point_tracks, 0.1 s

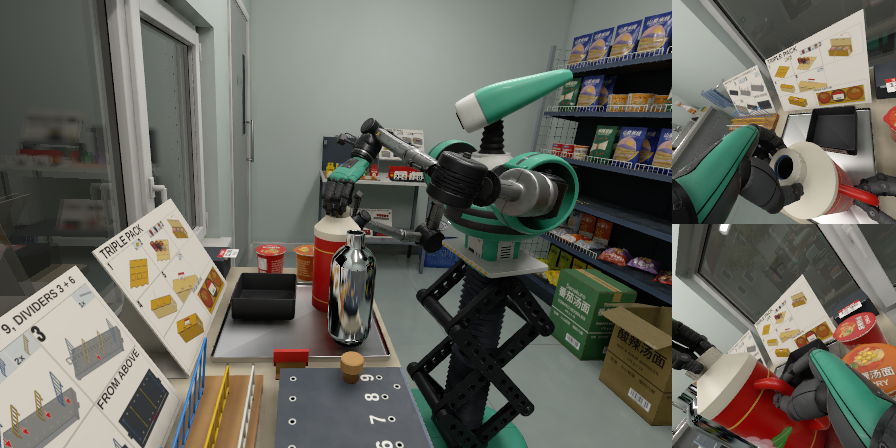R -5 50 1110, 8 41 -91, -99 -4 -10, 0, tips 15 39 124, 21 53 125, 4 55 126, -12 55 122, -28 60 110. L 9 -41 993, -6 96 29, 69 -17 70, 50, tips 20 -17 124, 21 -83 125, 2 -81 125, -13 -72 121, -28 -76 109. Base. Camera 519, 6 -96 -28
0: (330.6, 223.5, 1.220)
1: (336.8, 240.3, 1.111)
2: (330.0, 240.1, 1.109)
3: (0.015, 0.039, 0.124)
4: (0.021, 0.053, 0.125)
5: (0.004, 0.055, 0.126)
6: (-0.012, 0.055, 0.122)
7: (-0.028, 0.060, 0.110)
10: (341.3, 161.5, 0.958)
11: (347.3, 205.4, 1.017)
12: (329.0, 209.1, 0.969)
13: (0.020, -0.017, 0.124)
14: (0.021, -0.083, 0.125)
15: (0.002, -0.081, 0.125)
16: (-0.013, -0.072, 0.121)
17: (-0.028, -0.076, 0.109)
base: (0.000, 0.000, 0.000)

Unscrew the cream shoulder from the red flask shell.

0: (330.4, 223.6, 1.220)
1: (336.7, 240.3, 1.112)
2: (329.7, 240.1, 1.110)
4: (0.021, 0.054, 0.125)
5: (0.004, 0.054, 0.125)
6: (-0.013, 0.056, 0.122)
7: (-0.027, 0.058, 0.109)
10: (339.9, 162.3, 0.959)
11: (340.5, 205.9, 1.018)
12: (333.9, 210.4, 0.967)
13: (0.021, -0.060, 0.108)
14: (0.020, -0.053, 0.119)
15: (0.004, -0.067, 0.122)
16: (-0.013, -0.074, 0.121)
